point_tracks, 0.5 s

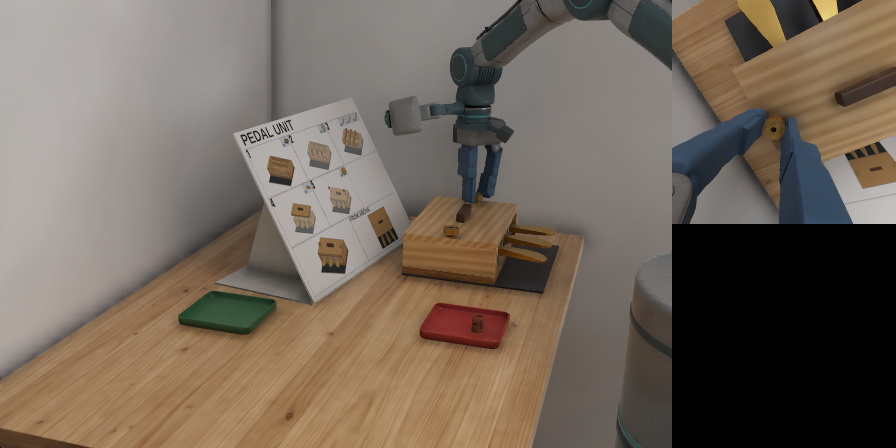R 262 -55 1765, 0 96 28, -87 14 -48, 24. Base. Camera 561, 2 -95 -30
0: (472.4, 133.5, 1.731)
1: (479.0, 193.2, 1.775)
2: (460.8, 196.1, 1.754)
base: (0.000, 0.000, 0.000)

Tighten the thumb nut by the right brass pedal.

0: (470.8, 133.3, 1.738)
1: (482.7, 194.5, 1.769)
2: (453.4, 193.4, 1.777)
